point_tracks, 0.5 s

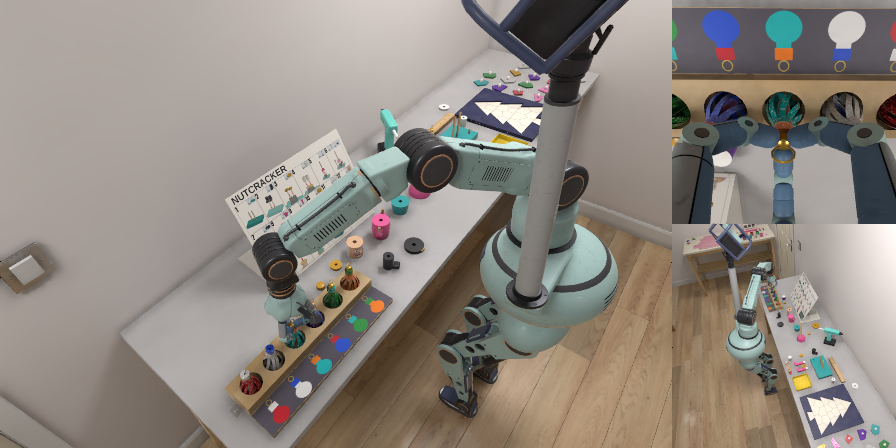R -104 244 1012, 6 71 70, -94 29 -21, 10, tips 0 -13 132, 11 6 132, -11 6 132. Base. Camera 970, -6 -71 -70
0: (283.6, 296.0, 0.928)
1: (297.0, 324.1, 1.015)
2: (285.0, 328.3, 1.009)
3: (0.000, -0.013, 0.132)
4: (0.011, 0.006, 0.132)
5: (-0.011, 0.006, 0.132)
base: (0.000, 0.000, 0.000)

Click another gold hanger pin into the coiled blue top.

0: (283.0, 294.0, 0.923)
1: (299.9, 321.3, 1.012)
2: (281.4, 327.8, 1.002)
3: (0.000, -0.020, 0.133)
4: (0.018, 0.010, 0.132)
5: (-0.018, 0.010, 0.132)
